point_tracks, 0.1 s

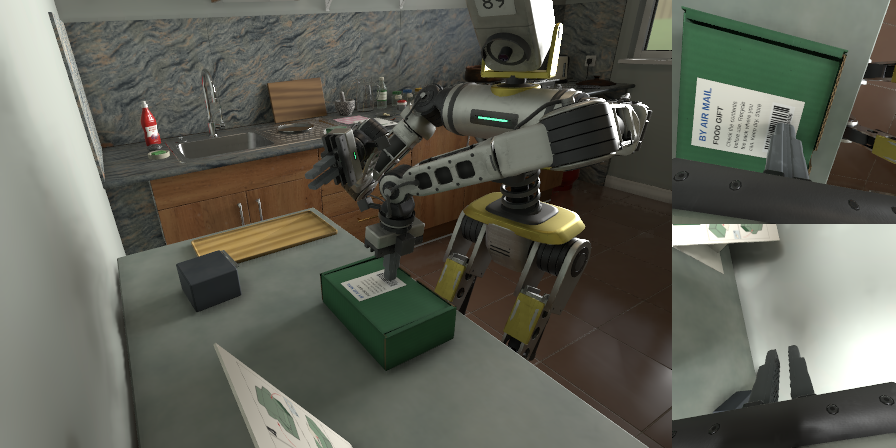R -43 -87 795, -60 54 -59, -25 -83 -50, 12. L 115 104 856, -2 85 53, 88 -24 42, 0. Base. Camera 549, -6 -90 -42
0: (348.6, 151.6, 0.865)
1: (315.3, 185.6, 0.803)
2: (310.7, 171.0, 0.787)
10: (394.6, 224.0, 0.793)
11: (393.2, 270.9, 0.861)
12: (385.4, 273.7, 0.852)
base: (0.000, 0.000, 0.000)

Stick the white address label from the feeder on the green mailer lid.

0: (348.3, 151.6, 0.865)
1: (315.6, 187.9, 0.805)
2: (309.5, 168.8, 0.784)
10: (396.7, 212.4, 0.780)
11: (397.5, 259.8, 0.851)
12: (384.8, 264.1, 0.838)
